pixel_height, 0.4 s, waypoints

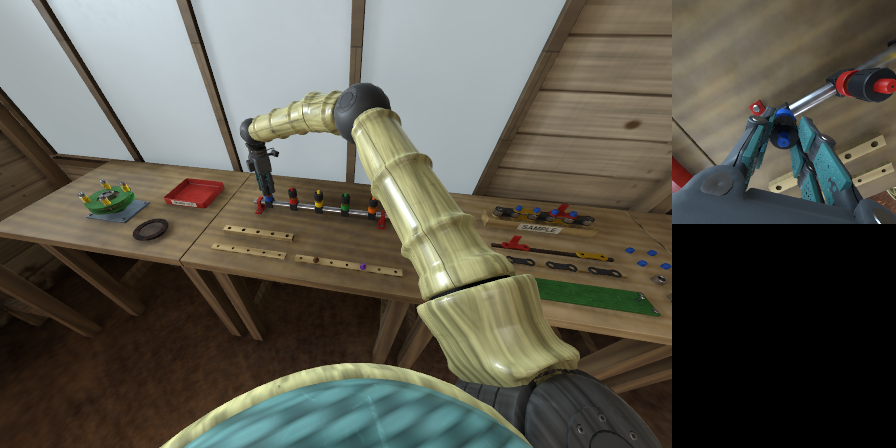R -286 553 806, 0 100 0, 53 0 -85, 30. Head -22 43. Camera 666, 0 69 73, 100 0 0

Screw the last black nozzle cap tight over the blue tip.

R266186115500502500514
